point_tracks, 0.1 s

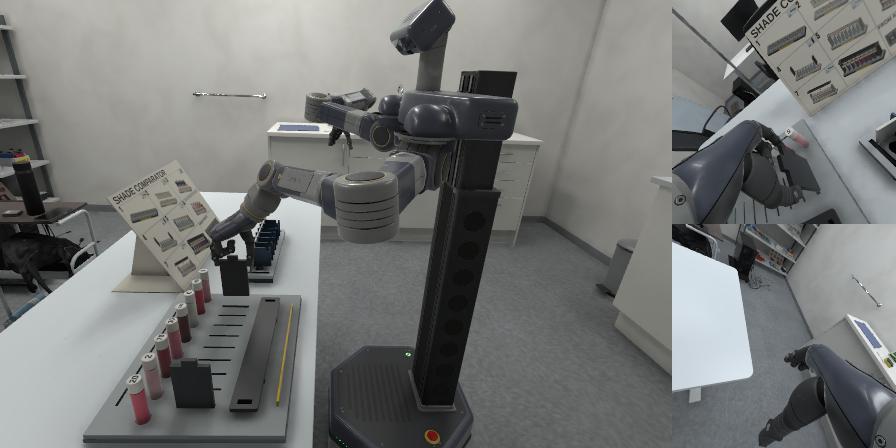R 20 -360 1611, -4 92 38, -78 -27 57, 96, tips 15 -12 123, 21 106 124, 4 106 125, -13 107 122, -28 104 102. L -245 88 839, -3 92 38, 100 2 4, 39, tips 15 -10 125, 15 -83 126, 6 -44 66, -10 -41 58, -21 -40 54. Base. Camera 550, 4 -92 -38
0: (340.6, 116.8, 1.565)
1: (349.6, 145.9, 1.578)
2: (329.7, 142.3, 1.644)
3: (0.015, -0.012, 0.123)
4: (0.021, 0.106, 0.124)
5: (0.004, 0.106, 0.125)
6: (-0.013, 0.107, 0.122)
7: (-0.028, 0.104, 0.102)
10: (227.8, 212.7, 0.793)
11: (244.4, 260.1, 0.840)
12: (219.5, 259.8, 0.837)
13: (0.015, -0.010, 0.125)
14: (0.015, -0.083, 0.126)
15: (0.006, -0.044, 0.066)
16: (-0.010, -0.041, 0.058)
17: (-0.021, -0.040, 0.054)
base: (0.000, 0.000, 0.000)

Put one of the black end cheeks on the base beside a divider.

0: (340.6, 116.9, 1.566)
1: (349.6, 146.0, 1.579)
2: (329.6, 142.4, 1.645)
10: (231.3, 197.1, 0.812)
11: (245.7, 243.9, 0.859)
12: (227.7, 244.0, 0.858)
13: (0.016, -0.028, 0.123)
14: (0.017, -0.064, 0.124)
15: (0.006, -0.044, 0.064)
16: (-0.010, -0.041, 0.057)
17: (-0.021, -0.041, 0.052)
